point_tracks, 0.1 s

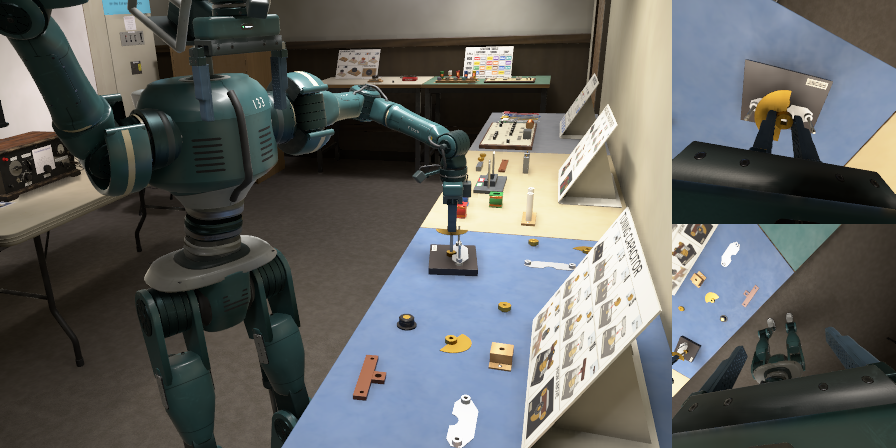R -128 -166 840, 4 94 34, -76 25 -60, 110. L 295 2 1511, 5 94 34, 17 -35 92, 23. Base. Camera 631, -4 -94 -34
0: (235.6, 15.4, 0.799)
1: (281.5, 99.5, 0.879)
2: (203.0, 111.7, 0.801)
10: (451.8, 178.3, 1.470)
11: (451.0, 220.9, 1.531)
12: (451.1, 226.8, 1.492)
base: (0.000, 0.000, 0.000)

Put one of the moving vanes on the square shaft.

0: (235.4, 15.4, 0.799)
1: (281.3, 99.5, 0.879)
2: (202.9, 111.6, 0.801)
10: (451.6, 179.5, 1.471)
11: (450.8, 223.5, 1.522)
12: (450.9, 226.3, 1.503)
